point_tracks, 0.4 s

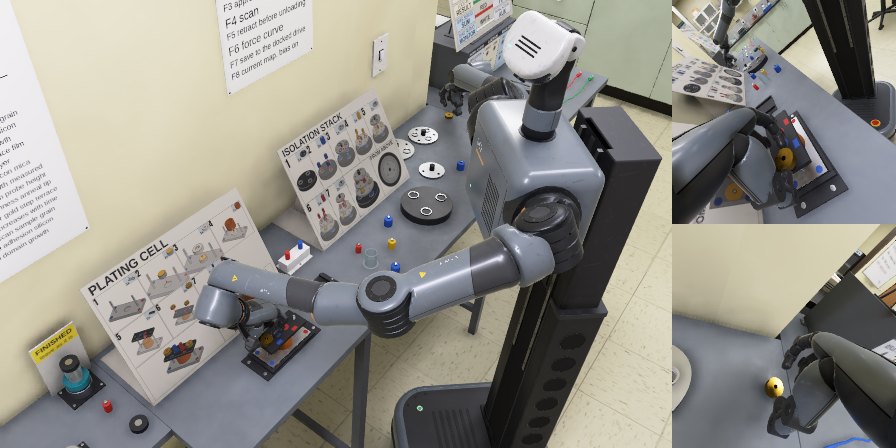R 399 -396 2149, -1 75 67, -33 -63 70, 24, tips 17 19 108, 26 74 109, 6 44 75, -13 40 67. L -156 257 1374, 0 75 67, -61 53 -59, 17, tips 17 -23 107, 26 -67 108, 6 -45 63, -13 -42 57. Base. Camera 1167, 0 -75 -67
0: (454.5, 77.7, 2.069)
1: (452.7, 112.1, 2.134)
2: (447.0, 105.8, 2.164)
3: (0.017, 0.019, 0.108)
4: (0.026, 0.074, 0.109)
5: (0.006, 0.044, 0.075)
6: (-0.013, 0.040, 0.067)
10: (260.7, 303.2, 1.294)
11: (259.3, 344.1, 1.364)
12: (270.4, 333.6, 1.385)
13: (0.017, -0.023, 0.107)
14: (0.026, -0.067, 0.108)
15: (0.006, -0.045, 0.063)
16: (-0.013, -0.042, 0.057)
base: (0.000, 0.000, 0.000)

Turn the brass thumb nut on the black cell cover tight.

0: (454.7, 77.7, 2.068)
1: (452.9, 112.0, 2.133)
2: (447.2, 105.7, 2.164)
5: (0.006, 0.044, 0.074)
6: (-0.013, 0.040, 0.066)
10: (259.9, 303.1, 1.289)
11: (263.4, 347.0, 1.352)
12: (264.3, 331.5, 1.384)
13: (0.018, -0.020, 0.108)
14: (0.026, -0.072, 0.108)
15: (0.006, -0.045, 0.073)
16: (-0.013, -0.041, 0.066)
